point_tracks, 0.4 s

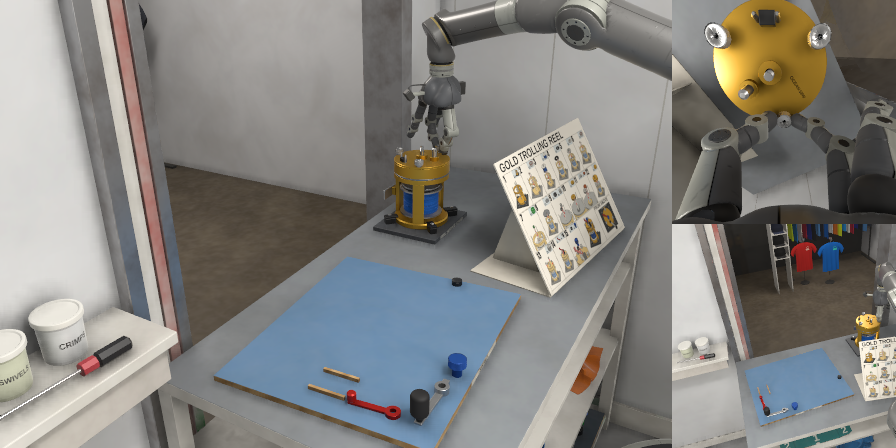R 266 -206 1671, 4 91 41, -33 -38 86, 17, tips 0 -21 176, 30 111 168, 0 19 177, -30 112 168. Base. Camera 1522, -4 -91 -41
0: (440.0, 96.0, 1.621)
1: (442.3, 144.4, 1.655)
2: (435.6, 140.5, 1.687)
3: (0.000, -0.021, 0.176)
4: (0.030, 0.111, 0.168)
5: (0.000, 0.019, 0.177)
6: (-0.030, 0.112, 0.168)
base: (0.000, 0.000, 0.000)

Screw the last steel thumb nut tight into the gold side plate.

0: (440.0, 95.9, 1.621)
1: (437.6, 143.6, 1.662)
2: (440.3, 141.1, 1.679)
3: (0.000, -0.013, 0.173)
4: (0.030, 0.109, 0.169)
5: (0.000, 0.009, 0.174)
6: (-0.030, 0.099, 0.174)
